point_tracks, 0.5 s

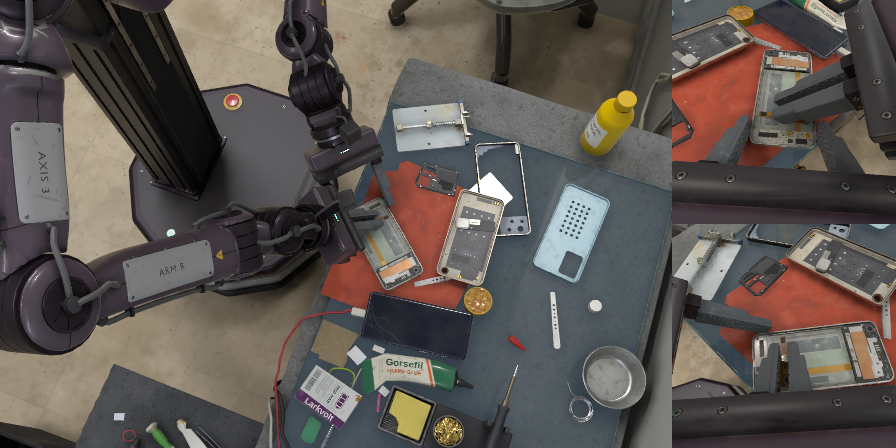R 57 -6 1117, 68 -7 73, 42 86 -30, 7. L 48 -25 1132, 38 86 33, -89 43 -11, 70. Camera 1083, -4 -32 -95
0: (318.5, 225.2, 1.029)
1: (367.5, 212.1, 1.121)
2: (375.0, 226.8, 1.113)
10: (336.7, 139.8, 1.092)
11: (339.9, 219.3, 1.127)
12: (389.5, 195.2, 1.137)

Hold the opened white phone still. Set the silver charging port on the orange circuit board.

0: (318.5, 226.7, 1.034)
1: (366.6, 212.0, 1.126)
2: (375.4, 229.4, 1.117)
10: (336.9, 140.0, 1.093)
11: (340.8, 219.1, 1.128)
12: (388.8, 195.9, 1.138)
